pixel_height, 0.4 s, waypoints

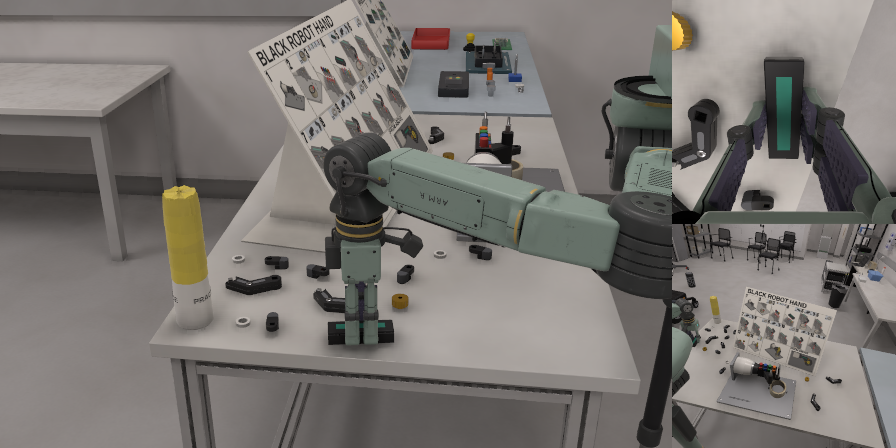R 21 585 904, 0 100 0, 3 0 -100, 29. Base. Camera 609, -1 43 90, 100 2 0

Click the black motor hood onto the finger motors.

R363297060500496500471
